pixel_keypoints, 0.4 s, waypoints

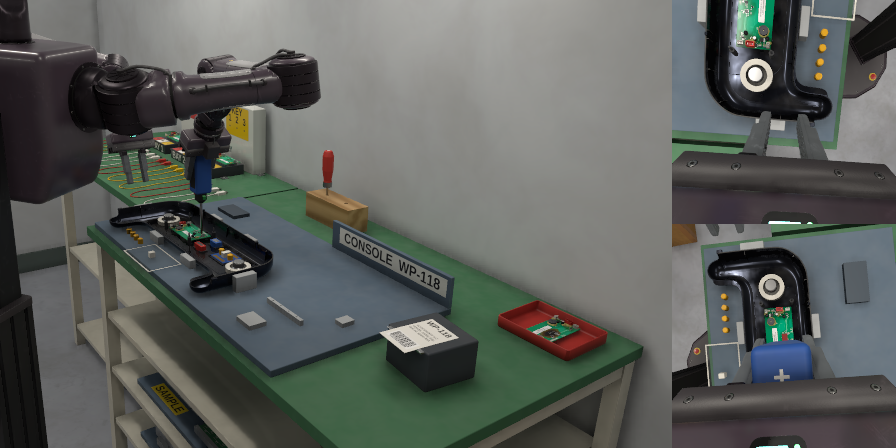R -334 -124 1703, -30 72 62, 80 -17 58, 42. L -514 -118 1822, 17 98 7, -80 18 -58, 30. Base. Camera 664, 4 -94 -34

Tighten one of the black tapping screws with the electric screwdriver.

R371366501353428502372424499 L293362500 B500500500
